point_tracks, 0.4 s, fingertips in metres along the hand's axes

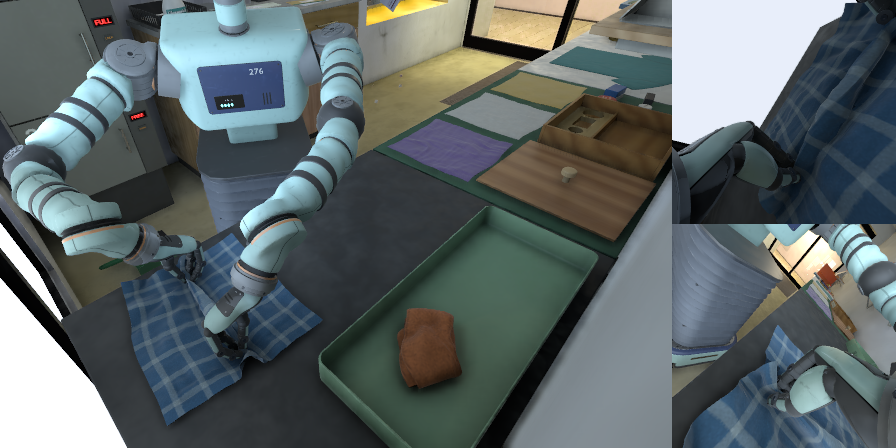R -268 92 697, 3 76 65, 77 -43 47, 0, tips 12 29 105, 18 40 105, 4 39 105. L -154 190 578, 9 84 53, 78 -39 49, 0, tips 12 -29 106, 18 -38 104, 4 -38 105. Base. Camera 1310, -1 -76 -65
0: (169.0, 223.7, 0.619)
1: (184.0, 276.0, 0.692)
2: (194.3, 270.7, 0.701)
3 thumb: (0.012, 0.029, 0.105)
4 index: (0.018, 0.040, 0.105)
5 middle: (0.004, 0.039, 0.105)
10: (213.7, 288.6, 0.514)
11: (239.9, 344.1, 0.583)
12: (227.9, 351.3, 0.573)
13 thumb: (0.012, -0.029, 0.106)
14 index: (0.018, -0.038, 0.104)
15 middle: (0.004, -0.038, 0.105)
base: (0.000, 0.000, 0.000)

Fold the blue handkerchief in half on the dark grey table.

0: (169.1, 225.8, 0.621)
1: (184.0, 277.6, 0.694)
2: (194.3, 272.3, 0.703)
3 thumb: (0.013, 0.040, 0.102)
4 index: (0.017, 0.034, 0.102)
5 middle: (0.004, 0.035, 0.104)
10: (213.6, 288.4, 0.512)
11: (239.8, 344.2, 0.581)
12: (227.7, 351.4, 0.571)
13 thumb: (0.013, -0.042, 0.102)
14 index: (0.017, -0.034, 0.102)
15 middle: (0.004, -0.035, 0.104)
